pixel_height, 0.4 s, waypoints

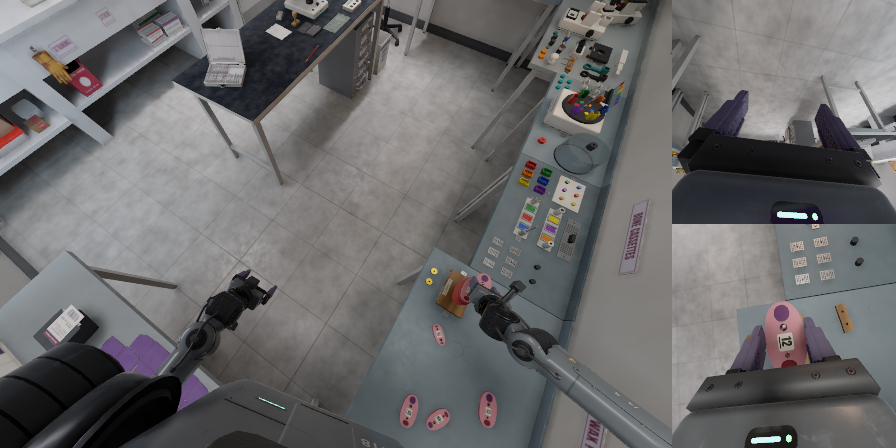R 483 794 89, 38 77 51, 84 -5 -54, 53. L -254 801 103, 9 90 43, -86 -15 48, 94. Base. Camera 984, 0 93 36, 100 0 0

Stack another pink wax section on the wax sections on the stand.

R480286181500500499490 L259281183500500501500 B500500500
